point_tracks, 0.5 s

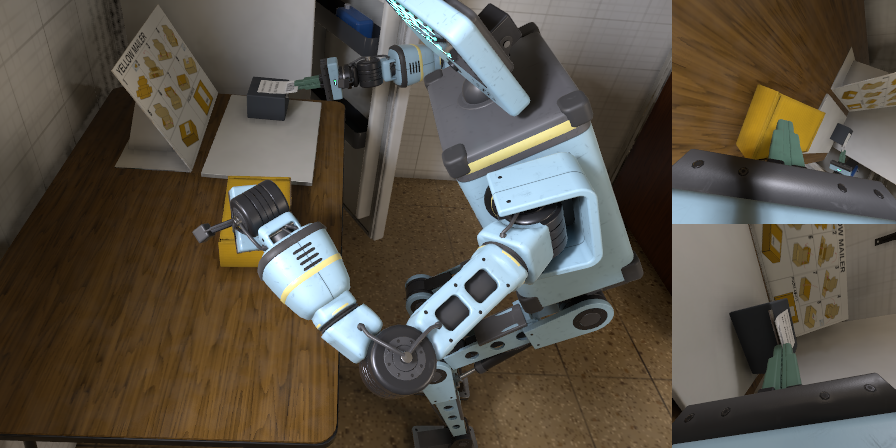R -108 -404 1571, -99 14 9, -16 -76 -63, 0. L -186 6 1033, -33 14 93, -16 -98 9, 0. Base. Camera 1577, 8 -75 -65
0: (338.7, 77.0, 1.560)
1: (298.5, 86.9, 1.577)
2: (297.1, 80.5, 1.564)
10: (248.9, 216.3, 0.921)
11: (236.8, 220.9, 1.034)
12: (238.3, 231.2, 1.032)
base: (0.000, 0.000, 0.000)

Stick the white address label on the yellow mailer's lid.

0: (336.7, 54.4, 1.509)
1: (296.9, 69.3, 1.535)
2: (294.6, 62.8, 1.522)
10: (248.8, 216.5, 0.921)
11: (236.7, 221.1, 1.034)
12: (238.2, 231.4, 1.032)
